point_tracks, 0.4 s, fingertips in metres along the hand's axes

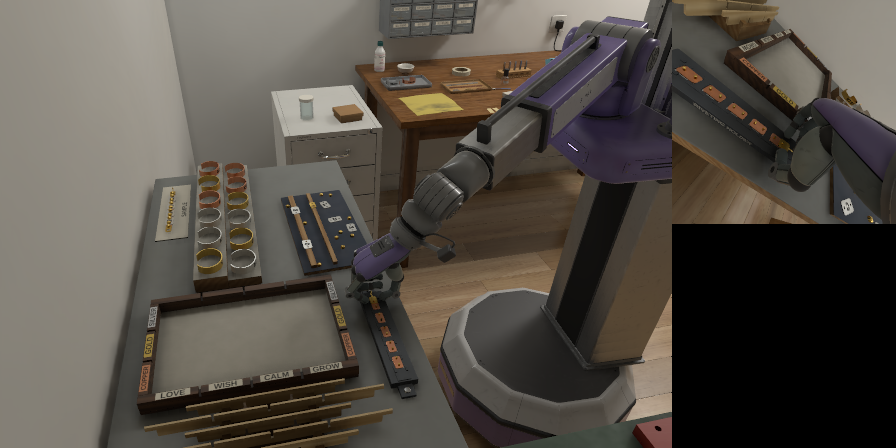R 69 144 930, 1 83 56, -97 14 -18, 5, tips 17 30 104, 18 65 105, 7 36 84, -9 31 77, -18 32 68. Base. Camera 652, -1 -83 -56
0: (374.8, 249.2, 0.862)
1: (379.2, 299.9, 0.932)
2: (365.9, 302.1, 0.927)
3 thumb: (0.017, 0.030, 0.104)
4 index: (0.018, 0.065, 0.105)
5 middle: (0.007, 0.036, 0.084)
6 ring: (-0.009, 0.031, 0.077)
7 little: (-0.018, 0.032, 0.068)
base: (0.000, 0.000, 0.000)

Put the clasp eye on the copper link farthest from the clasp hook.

0: (375.9, 245.2, 0.859)
1: (380.3, 296.3, 0.929)
2: (366.9, 298.5, 0.925)
3 thumb: (0.017, 0.029, 0.104)
5 middle: (0.007, 0.036, 0.086)
7 little: (-0.017, 0.033, 0.070)
